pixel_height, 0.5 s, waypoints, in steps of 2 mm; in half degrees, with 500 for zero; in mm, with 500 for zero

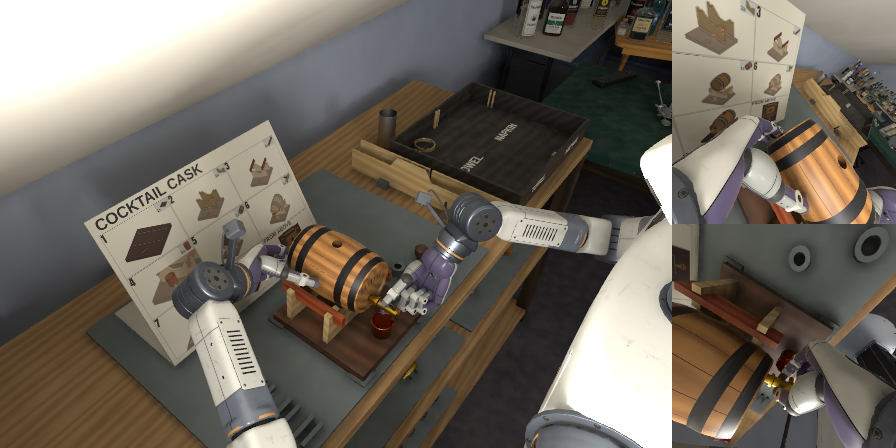R 91 733 610, -77 19 -61, 8 97 21, 2, tips 16 34 123, 16 58 125, 7 45 63, -10 43 56, -22 42 51. L -63 695 669, 88 42 23, 36 -26 -90, 96, tips 15 12 123, 21 -98 126, 4 -107 125, -13 -107 122, -28 -104 102. Camera 1653, 0 66 75, 100 0 0

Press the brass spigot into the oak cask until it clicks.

R384303460500500500498t506530486i506471485m500500500r499500500l500500500 L302266479500500500499t500500500i500505501m500500500r500501500l500500501
